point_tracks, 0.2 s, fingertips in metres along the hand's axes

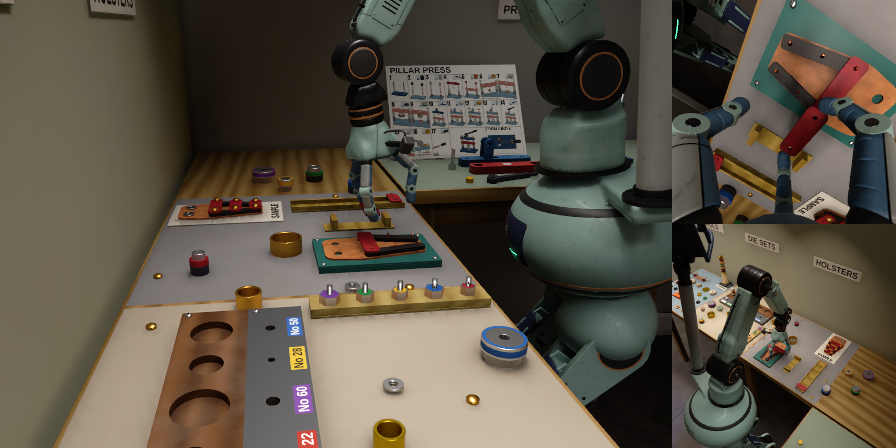R 84 -39 1008, 20 91 36, -97 23 -5, 87, tips 0 -52 147, 45 26 147, -45 26 147. Base. Camera 379, 0 -94 -33
0: (369.7, 137.7, 0.965)
1: (409.7, 194.9, 1.011)
2: (352.7, 208.4, 1.005)
3 thumb: (0.000, -0.052, 0.147)
4 index: (0.045, 0.026, 0.147)
5 middle: (-0.045, 0.026, 0.147)
base: (0.000, 0.000, 0.000)

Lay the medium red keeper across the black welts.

0: (385.1, 146.4, 0.933)
1: (425.7, 205.0, 0.979)
2: (367.7, 219.1, 0.973)
3 thumb: (0.000, -0.051, 0.147)
4 index: (0.043, 0.025, 0.147)
5 middle: (-0.043, 0.025, 0.146)
